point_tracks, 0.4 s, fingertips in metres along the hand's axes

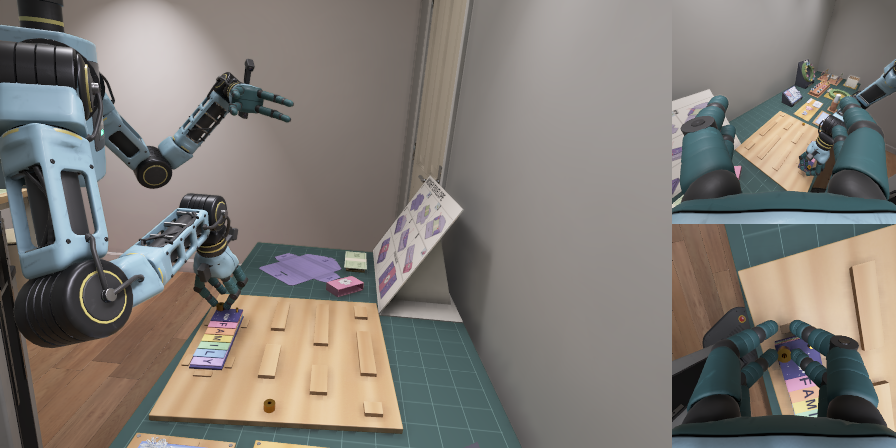R -242 156 892, 1 81 59, 97 14 -21, 11, tips 19 -14 131, 19 14 131, -19 15 132, -19 -15 131. L -172 -271 957, 52 43 -74, -83 2 -56, 112, tips 19 66 131, 19 -66 131, -19 -66 131, -19 66 131. Base. Camera 481, 7 -96 -29
0: (212.8, 252.8, 0.821)
1: (216.8, 294.1, 0.895)
2: (229.8, 296.6, 0.888)
3 thumb: (0.019, -0.014, 0.131)
4 index: (0.019, 0.014, 0.131)
5 middle: (-0.019, 0.015, 0.132)
6 ring: (-0.019, -0.015, 0.131)
10: (242.7, 95.8, 1.046)
11: (233.5, 102.3, 0.920)
12: (286.2, 110.0, 0.994)
13 thumb: (0.019, 0.066, 0.131)
14 index: (0.019, -0.066, 0.131)
15 middle: (-0.019, -0.066, 0.131)
16 ring: (-0.019, 0.066, 0.131)
base: (0.000, 0.000, 0.000)

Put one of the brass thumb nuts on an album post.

0: (212.7, 253.7, 0.821)
1: (213.6, 294.3, 0.896)
2: (232.8, 298.0, 0.887)
3 thumb: (0.019, -0.022, 0.131)
4 index: (0.019, 0.022, 0.131)
5 middle: (-0.019, 0.015, 0.128)
6 ring: (-0.019, -0.015, 0.129)
